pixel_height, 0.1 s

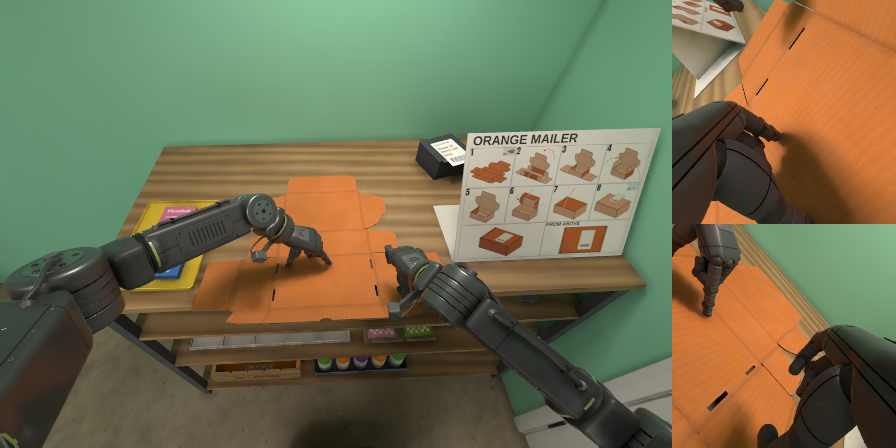R 118 546 328, -5 98 20, -27 -21 94, 31, tips 13 9 94, 13 69 92, 5 37 62, -8 34 55, -18 33 50. L -64 609 399, -1 100 0, -100 -1 -9, 60, tips 13 10 103, 13 -88 104, 5 -37 62, -9 -33 56, -17 -32 50. Base. Head -3 49. Camera 630, 0 76 65, 100 0 0

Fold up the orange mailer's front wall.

R377302086514496505501t500501498i500501500m499500500r500500501l501500500 L311266003500501502501t500500500i500499499m500500500r500500500l500500500 B500500500
